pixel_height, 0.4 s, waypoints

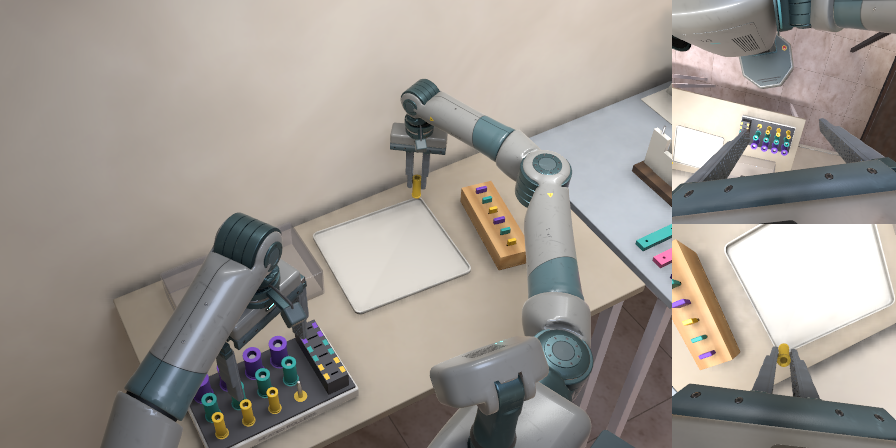R 139 1455 1469, 0 100 0, -98 0 19, 22. L -143 1062 705, 0 100 0, -65 0 -76, 128. Base. Camera 1550, -3 74 68, 100 4 0

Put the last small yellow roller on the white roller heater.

R406180162500500500478 L267359488 B500500500
